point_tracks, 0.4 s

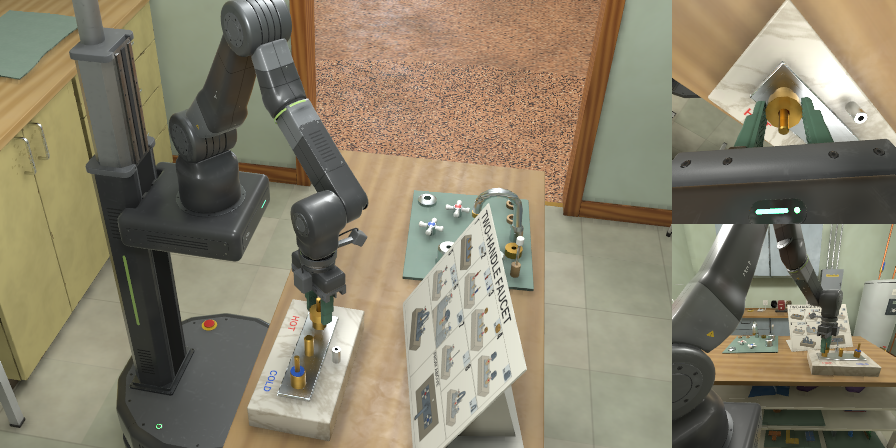R -32 166 1556, 1 79 61, 59 49 -64, 37. Base. Camera 1171, 0 -79 -61
0: (317.0, 261.8, 1.483)
1: (309.9, 301.8, 1.574)
2: (327.0, 318.2, 1.538)
base: (0.000, 0.000, 0.000)

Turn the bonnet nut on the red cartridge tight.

0: (316.8, 262.0, 1.484)
1: (321.4, 302.0, 1.575)
2: (314.5, 318.3, 1.539)
